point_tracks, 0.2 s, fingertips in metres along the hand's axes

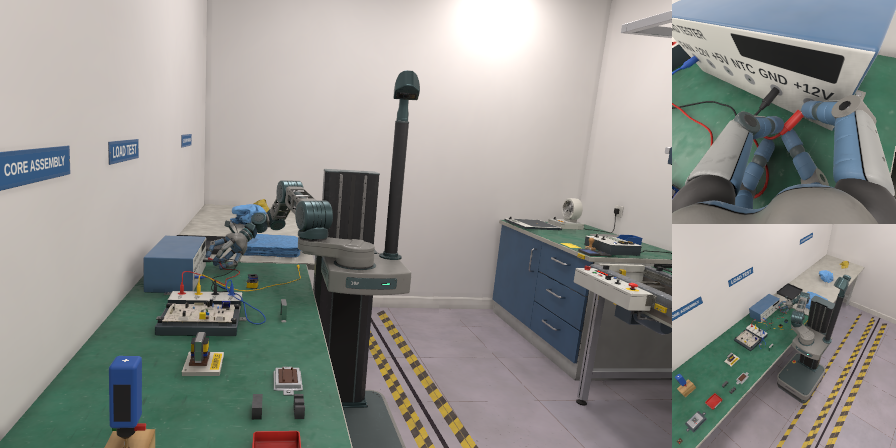R -500 156 2083, -62 62 -49, -14 52 84, 4, tips 0 -13 158, 44 0 157, 0 9 157, -32 0 157. Base. Camera 607, 6 -98 -18
0: (236.1, 242.0, 2.141)
1: (215.5, 259.0, 2.073)
2: (215.8, 261.6, 2.093)
3 thumb: (0.000, -0.013, 0.158)
4 index: (0.044, 0.000, 0.157)
5 middle: (0.000, 0.009, 0.157)
6 ring: (-0.032, 0.000, 0.157)
base: (0.000, 0.000, 0.000)

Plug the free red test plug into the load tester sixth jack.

0: (235.3, 241.7, 2.141)
1: (214.7, 258.9, 2.074)
2: (215.0, 261.1, 2.091)
3 thumb: (0.000, -0.009, 0.157)
4 index: (0.043, 0.000, 0.158)
5 middle: (0.000, 0.006, 0.156)
